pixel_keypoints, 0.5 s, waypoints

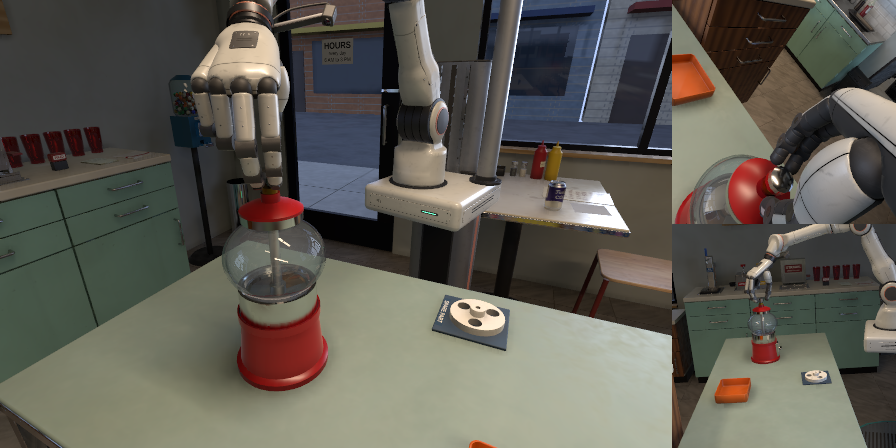R -94 -77 513, 3 92 38, 1 38 -92, 38, tips 21 36 176, 33 96 178, 9 96 178, -14 57 94, -30 56 85. Base. Camera 450, -1 -93 -38

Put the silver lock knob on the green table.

R426280500446411486419422511t500500500m500500500r500500500l500500500 B500500500
